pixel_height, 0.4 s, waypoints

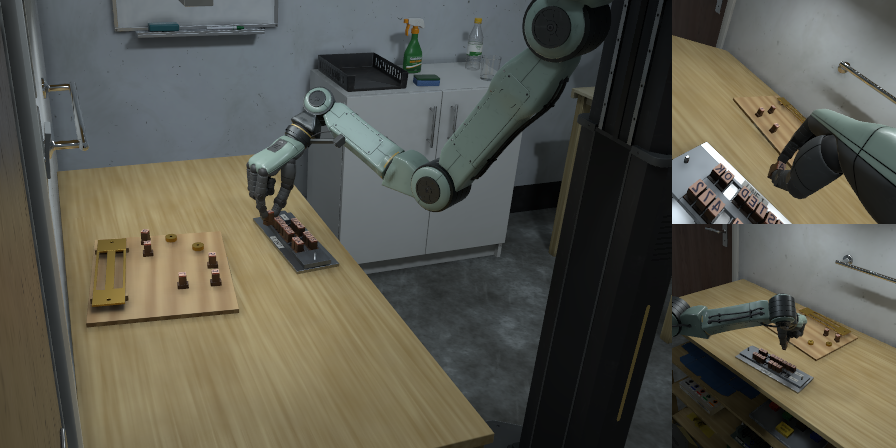R -119 684 1479, -9 98 -16, -79 -17 -59, 1, tips 19 40 148, 21 70 150, 8 52 80, -13 49 71. Base. Camera 774, 2 43 90, 100 -4 0

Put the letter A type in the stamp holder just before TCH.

R289201076492529499499t501507498i501493498m500501497r500501497
